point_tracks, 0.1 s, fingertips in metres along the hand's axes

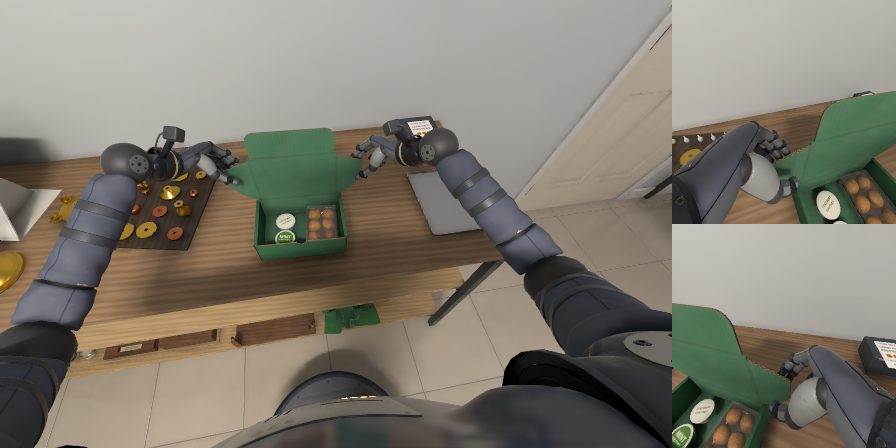R 54 -142 702, -62 50 61, -13 -83 55, 32, tips 15 23 124, 24 70 125, 6 71 125, -10 40 66, -21 39 60. L -246 -123 667, 61 38 69, 11 83 -55, 32, tips 15 -23 125, 21 -70 126, 4 -71 125, -12 -71 122, -27 -73 109. Base. Head -10 55. Camera 1462, 0 -57 -82
0: (390.8, 134.9, 0.629)
1: (357.9, 175.0, 0.688)
2: (354.4, 160.4, 0.717)
3 thumb: (0.015, 0.023, 0.124)
4 index: (0.024, 0.070, 0.125)
5 middle: (0.006, 0.071, 0.125)
6 ring: (-0.010, 0.040, 0.066)
7 little: (-0.021, 0.039, 0.060)
10: (184.6, 143.8, 0.584)
11: (232.6, 180.3, 0.653)
12: (234.6, 164.8, 0.682)
13 thumb: (0.015, -0.023, 0.125)
14 index: (0.021, -0.070, 0.126)
15 middle: (0.004, -0.071, 0.125)
16 ring: (-0.012, -0.071, 0.122)
17 little: (-0.027, -0.073, 0.109)
base: (0.000, 0.000, 0.000)
head: (-0.174, 0.961)

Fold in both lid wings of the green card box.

0: (390.8, 134.9, 0.629)
1: (357.7, 174.0, 0.690)
2: (354.6, 161.3, 0.715)
3 thumb: (0.015, 0.027, 0.124)
4 index: (0.024, 0.065, 0.125)
5 middle: (0.006, 0.067, 0.125)
6 ring: (-0.010, 0.040, 0.067)
7 little: (-0.021, 0.039, 0.059)
10: (184.7, 143.8, 0.584)
11: (232.8, 179.0, 0.656)
12: (234.5, 166.1, 0.679)
13 thumb: (0.015, -0.028, 0.125)
14 index: (0.021, -0.064, 0.126)
15 middle: (0.004, -0.066, 0.125)
16 ring: (-0.012, -0.066, 0.122)
17 little: (-0.027, -0.068, 0.109)
